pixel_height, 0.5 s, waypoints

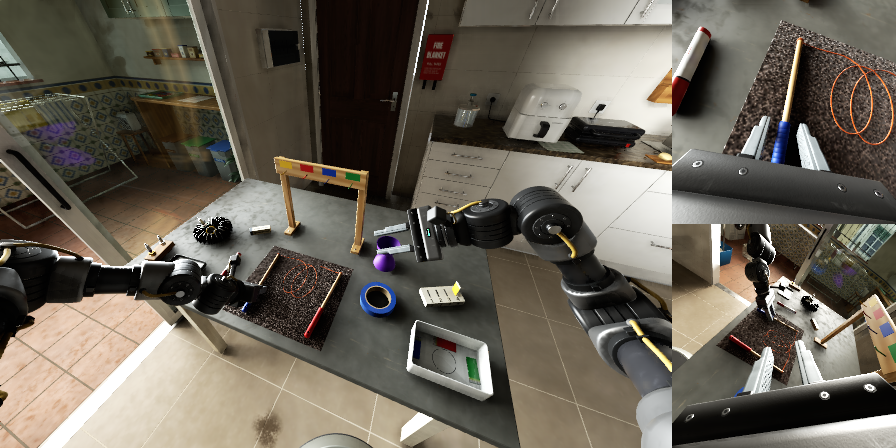R 106 368 367, -86 47 23, -12 -60 79, 31. L -264 645 430, 15 79 60, 97 0 -25, 38. Base. Camera 662, 0 65 76, 100 0 0

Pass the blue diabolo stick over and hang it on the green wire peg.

R381242294 L256287017500502499462 B500500500
